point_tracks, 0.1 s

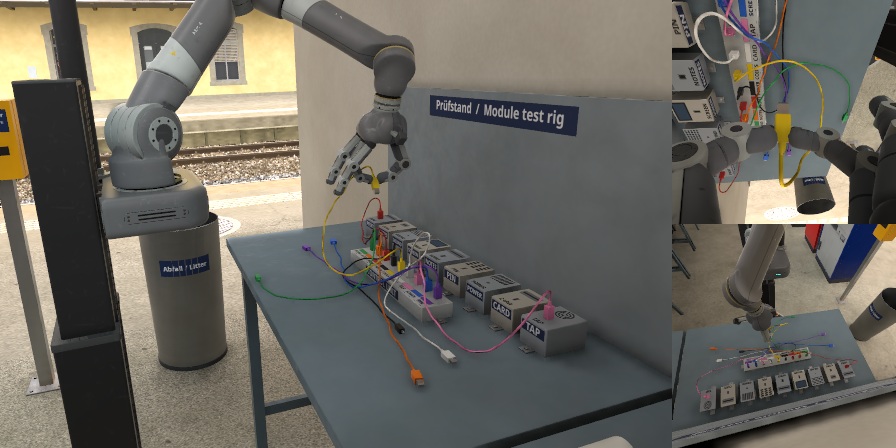R 89 -99 1261, -12 89 44, -95 3 -32, 9, tips 0 -19 156, 30 95 177, 0 14 160, -30 95 176. Base. Camera 554, -3 -96 -28
0: (381.1, 131.7, 1.208)
1: (378.5, 181.0, 1.266)
2: (367.0, 181.0, 1.256)
3: (0.000, -0.019, 0.156)
4: (0.030, 0.095, 0.177)
5: (0.000, 0.014, 0.160)
6: (-0.030, 0.095, 0.176)
base: (0.000, 0.000, 0.000)

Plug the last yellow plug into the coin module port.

0: (385.4, 134.0, 1.259)
1: (379.0, 178.6, 1.327)
2: (371.6, 178.7, 1.321)
3: (0.000, 0.000, 0.144)
5: (0.000, -0.018, 0.137)
6: (-0.030, 0.096, 0.176)
